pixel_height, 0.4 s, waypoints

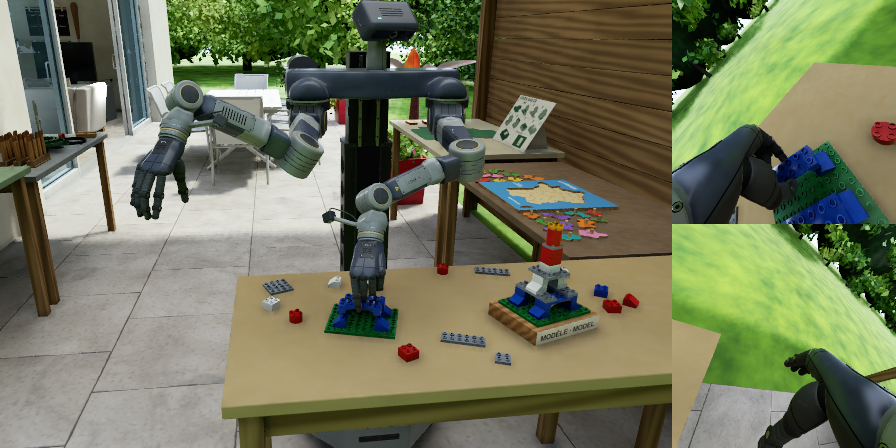R -349 335 1062, 0 100 0, -29 0 -96, 96, tips 15 -12 123, 21 106 124, 4 106 125, -13 107 122, -28 104 102. L 56 563 1064, 1 100 0, 17 0 99, 15, tips 15 -27 124, 15 -68 125, 6 -45 63, -10 -43 56, -22 -41 51. Base. Camera 632, 0 33 94, 100 0 0

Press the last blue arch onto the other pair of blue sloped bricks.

R169204297t500500500 L359303064500500501485t501486496i502513497m500500501r500501500l501500500 B500500500
